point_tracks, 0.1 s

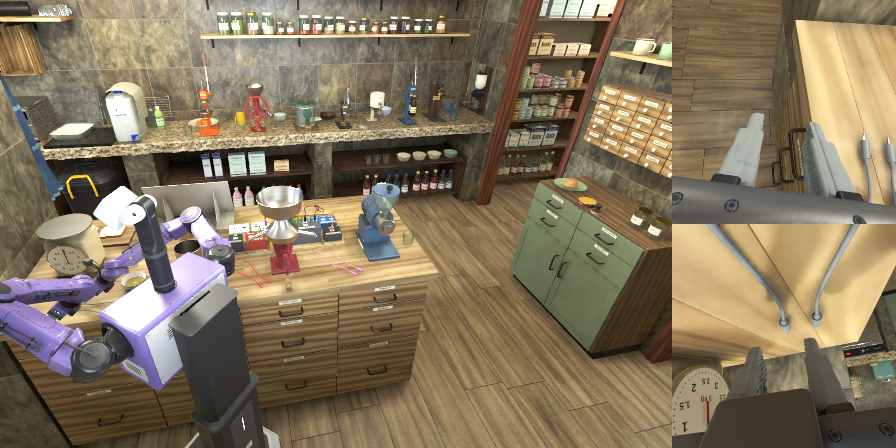R -1007 283 1540, -76 55 34, 1 53 -85, 38. L -1028 336 1371, -76 56 34, -1 -53 85, 38. Base. Camera 1128, 1 -85 -53
0: (103.0, 278.0, 1.500)
1: (90.2, 288.2, 1.565)
2: (82.5, 297.9, 1.516)
10: (67.2, 300.0, 1.331)
11: (54.9, 310.5, 1.396)
12: (44.8, 322.3, 1.347)
base: (0.000, 0.000, 0.000)

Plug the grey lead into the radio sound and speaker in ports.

0: (102.3, 279.8, 1.504)
1: (88.0, 290.1, 1.563)
2: (81.6, 298.1, 1.523)
